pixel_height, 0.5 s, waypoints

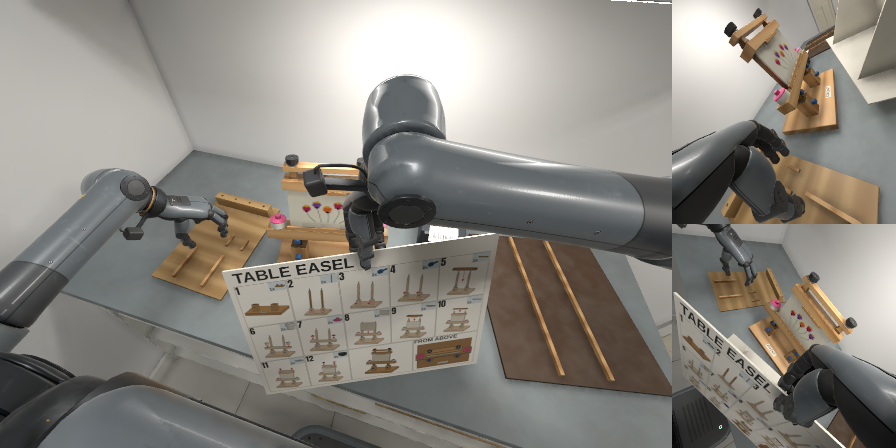R 43 362 246, 9 90 -44, -20 45 87, 0, tips 17 40 123, 24 53 124, 6 52 124, -13 50 120. L -314 545 433, 0 100 0, -84 0 -55, 57, tips 17 -10 124, 27 -83 125, 6 -83 125, -13 -40 66. Base. Head 17 49. Camera 684, 0 75 66, 100 0 0

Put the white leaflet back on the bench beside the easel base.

R341257318500522500500t507542474i498476486m500487493r501495497 L206235139500500500499t500500500i500501500m500500500r500500499
